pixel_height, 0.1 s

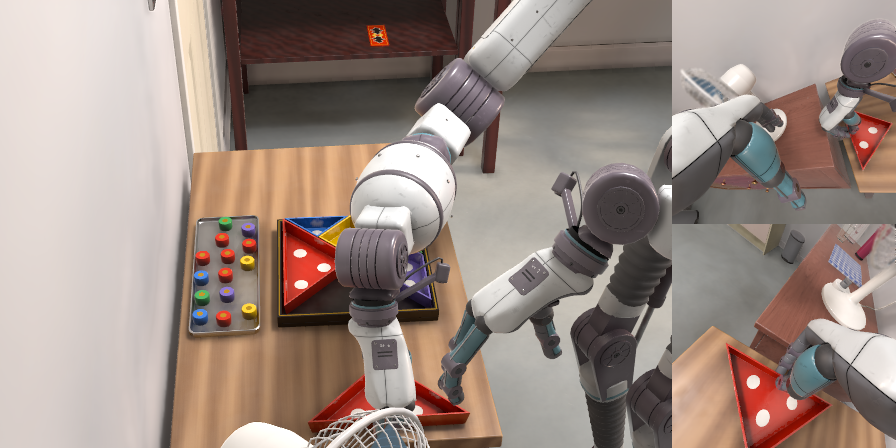R 61 1101 987, -2 98 22, 7 22 -97, 0, tips 22 47 153, 30 65 154, 6 66 154. L 189 885 875, 0 100 0, 91 0 40, 119, tips 21 13 152, 30 -130 154, 6 -130 154. Base. Camera 1132, -1 61 79, 100 1 0

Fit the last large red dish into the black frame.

R389407049t502522492i499486494m501494497 L501363247t500500500 B500500500
